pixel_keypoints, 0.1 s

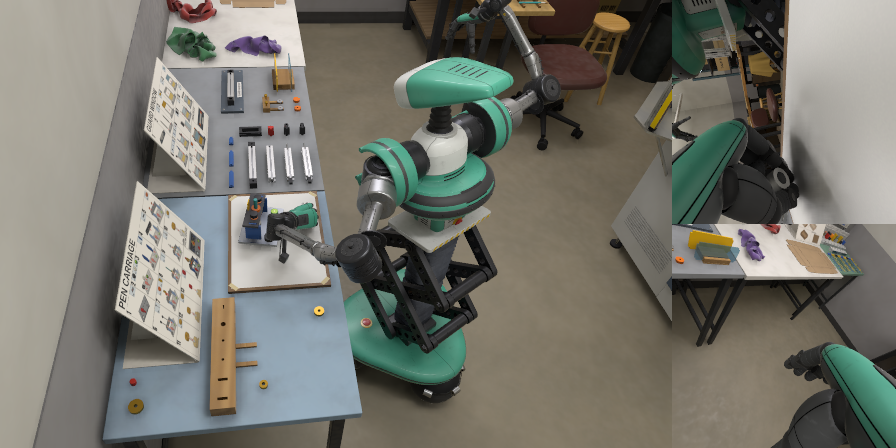R 451 -655 1954, -7 68 73, -61 -60 51, 96, tips 15 -12 123, 21 106 124, 4 106 125, -13 107 122, -28 104 102. L -108 -23 1753, -19 -18 96, -98 10 -17, 0, tips 16 -38 122, 17 -53 123, 7 -45 62, -10 -43 56, -22 -42 51. Base. Camera 1286, 6 -68 -73

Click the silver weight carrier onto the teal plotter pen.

R631182500 L471498499462489499471488500t499506501i499493502m500501501r500499500l500500500 B500500500
